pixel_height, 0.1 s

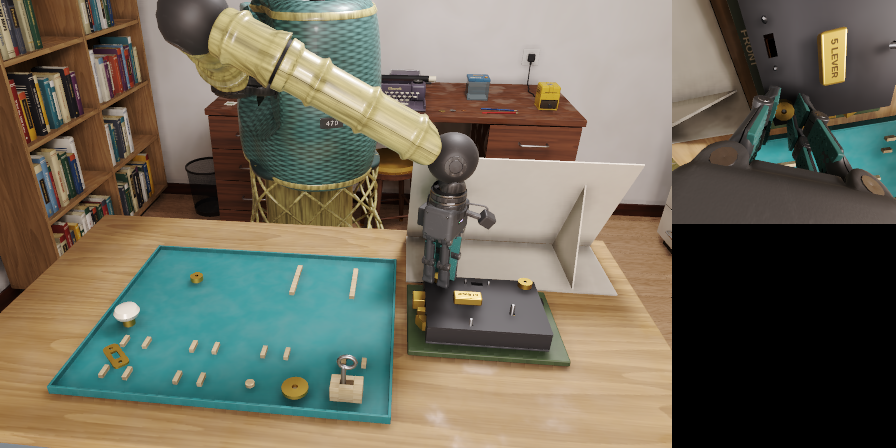R 196 568 859, 0 100 0, -57 -1 -82, 21. Base. Camera 641, 0 48 88, 100 0 0

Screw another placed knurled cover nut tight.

R439271074500503500491 B500500500
